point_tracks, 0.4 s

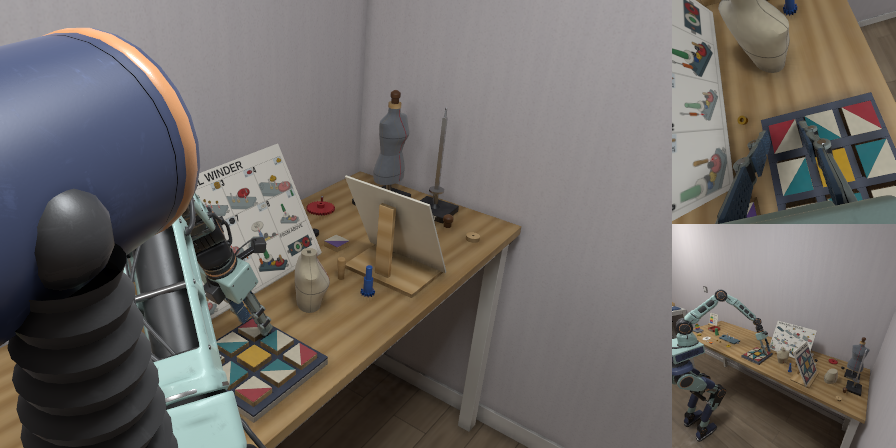R -170 195 1269, 23 66 72, 78 32 -54, 51. Base. Camera 832, 3 -88 -48
0: (231.7, 284.1, 1.182)
1: (239.9, 311.6, 1.287)
2: (264.6, 325.3, 1.250)
base: (0.000, 0.000, 0.000)

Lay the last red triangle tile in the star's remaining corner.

0: (229.0, 254.4, 1.149)
1: (231.0, 281.4, 1.265)
2: (270.6, 302.1, 1.206)
